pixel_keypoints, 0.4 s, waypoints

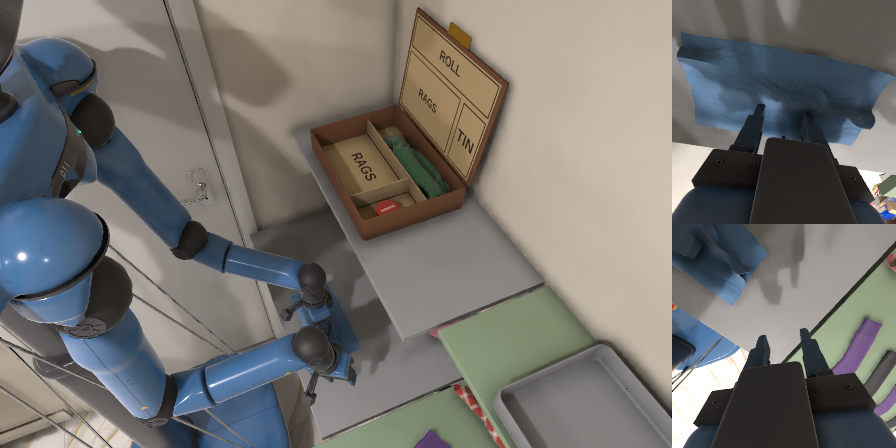R 14 370 1115, 29 55 78, 93 2 -36, 45. L -50 282 1320, 5 65 76, 39 68 -62, 52. Base. Camera 1196, -5 -65 -75

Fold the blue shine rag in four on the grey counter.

R489703500 L478613501486660503478632499 B500500500
